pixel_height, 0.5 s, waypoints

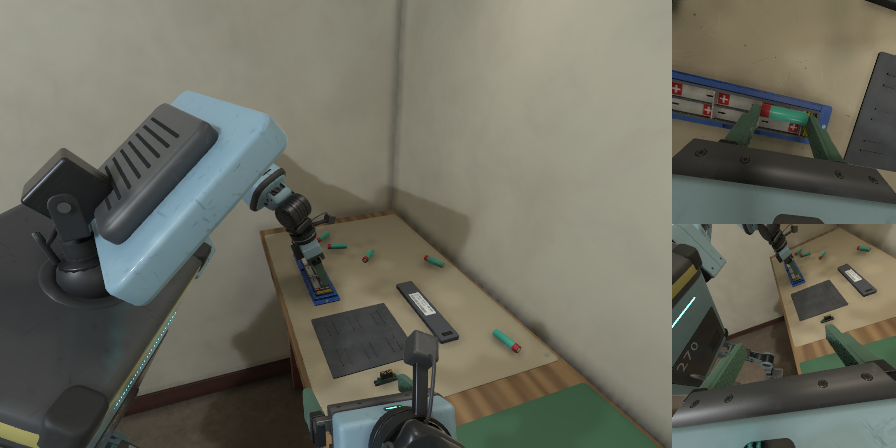R 19 376 303, -26 49 83, 96 10 24, 110. L -56 576 862, 29 95 9, 31 0 -95, 64. Base. Camera 623, -1 44 90, 100 2 0

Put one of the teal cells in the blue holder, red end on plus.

R358391248 L320276029500500500491 B500500500
